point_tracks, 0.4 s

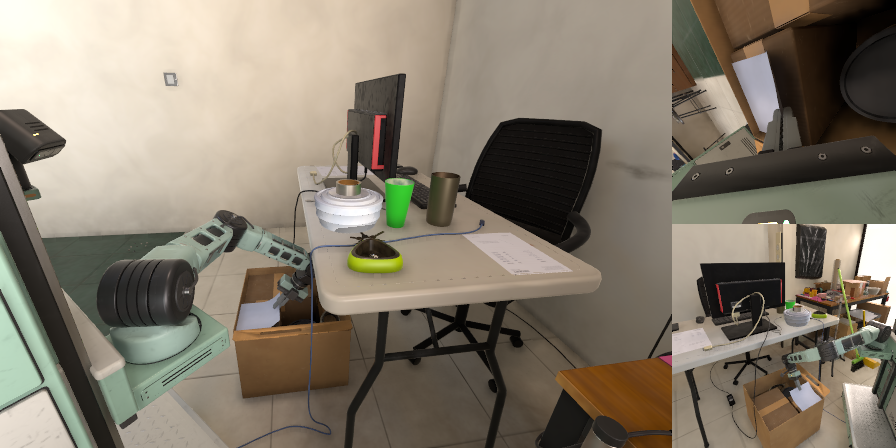R -225 313 1139, -65 74 20, 75 56 36, 2. Camera 1082, 2 -92 -38
0: (295.7, 283.1, 1.116)
1: (273.8, 303.6, 1.136)
2: (278.4, 306.2, 1.143)

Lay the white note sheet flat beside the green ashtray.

0: (289.1, 276.2, 1.096)
1: (269.1, 297.1, 1.126)
2: (273.6, 299.6, 1.132)
